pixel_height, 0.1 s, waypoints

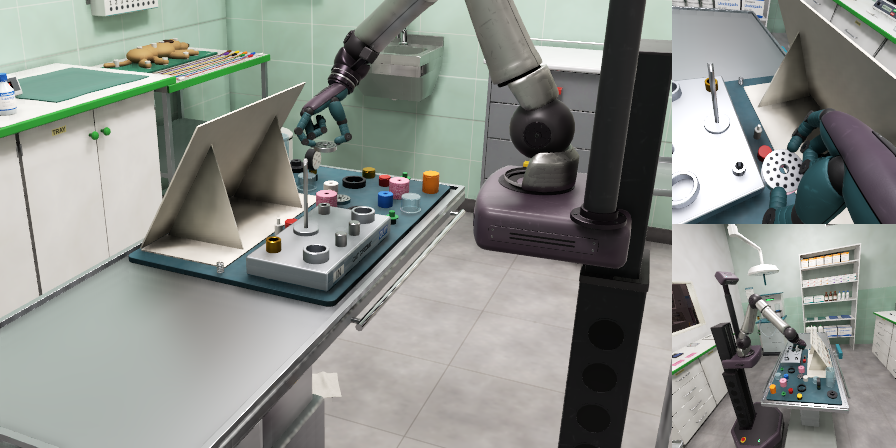R -19 463 1570, 13 93 -34, -94 1 -34, 26, tips 16 19 107, 17 75 107, 7 45 63, -10 42 56, -22 42 51. Base. Camera 635, 0 37 93, 100 0 0

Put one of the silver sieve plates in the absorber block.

R301150206500488500485t500505499i500495499m500500500r499501500l500500500 B500500500
